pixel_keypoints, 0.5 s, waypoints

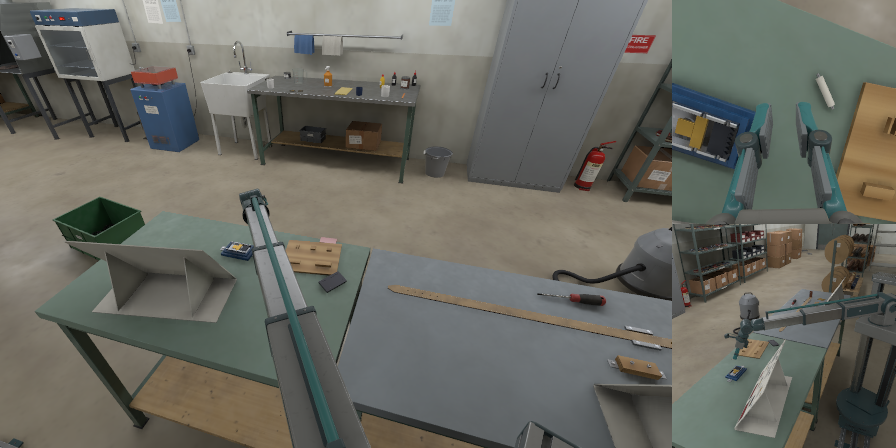R -289 43 1314, -2 54 84, 99 -8 7, 22. Base. Camera 1716, 0 -81 -58

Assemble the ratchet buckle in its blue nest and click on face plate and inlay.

R439483541435516521445512531 B500500500
